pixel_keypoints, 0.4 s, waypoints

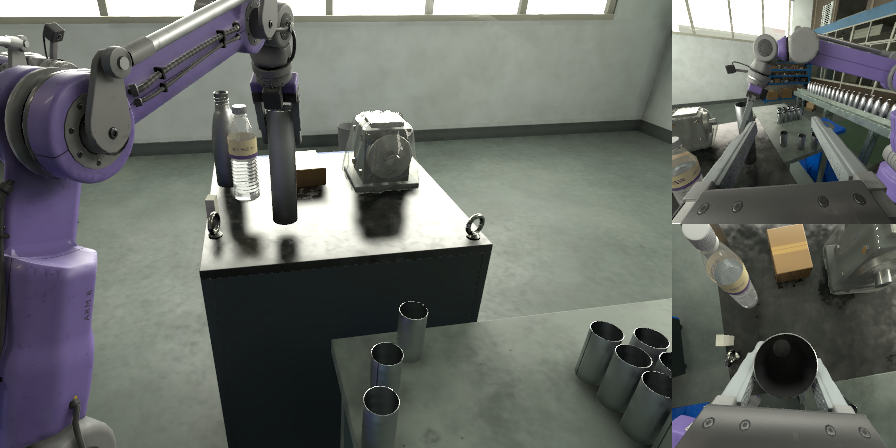R -109 -174 916, 1 63 78, 100 4 -5, 54. L -354 -233 800, 96 20 -21, -27 35 -90, 80. Camera 503, 1 -87 -49

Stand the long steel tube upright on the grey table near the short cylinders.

R501301393491383409523388397 L242287500
